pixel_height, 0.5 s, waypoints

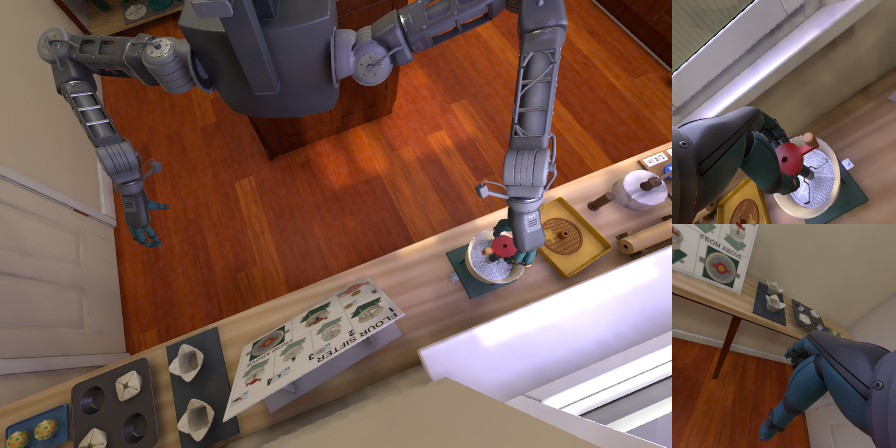R -597 802 321, 0 100 0, -4 0 -100, 96, tips 15 -12 123, 21 106 124, 4 106 125, -13 107 122. L 339 744 213, -1 100 1, -34 -1 94, 48, tips 15 -15 124, 24 -77 125, 7 -78 125, -10 -42 56. Base. Camera 943, -9 93 36, 100 9 0

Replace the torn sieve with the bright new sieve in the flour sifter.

R160224142 L508246199500499500485t502479496i499511498m500511497r500500500 B500500500
